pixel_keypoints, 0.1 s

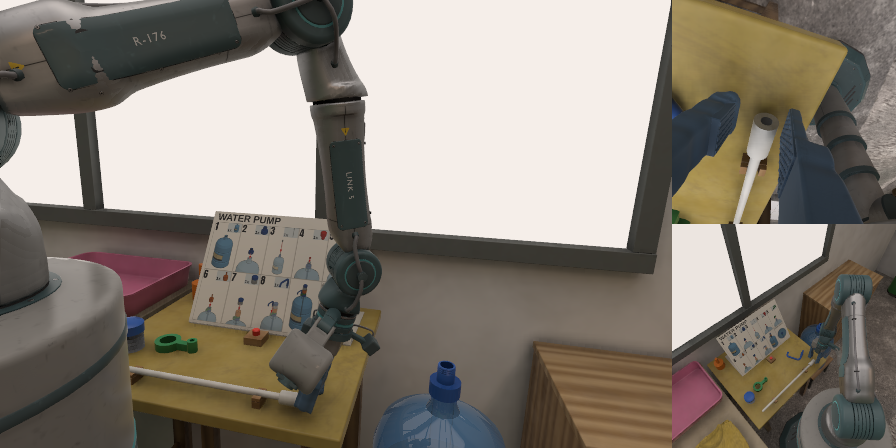R -51 300 673, -32 94 15, -23 8 -97, 40. Base. Camera 465, 3 -98 -21

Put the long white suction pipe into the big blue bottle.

R489676503473756503462785504 B500500500
